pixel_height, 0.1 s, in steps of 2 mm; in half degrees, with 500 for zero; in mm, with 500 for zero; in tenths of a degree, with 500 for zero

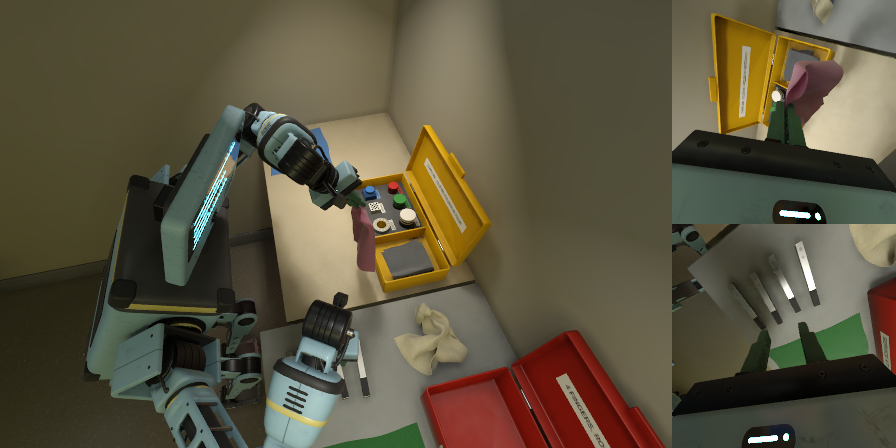R -32 791 228, -1 100 1, 100 1 -4, 40. L 38 652 557, 59 79 15, -77 61 -19, 2. Base. Camera 1793, -2 80 60, 100 3 0

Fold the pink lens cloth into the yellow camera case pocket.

R330359501 L367200570500500500498
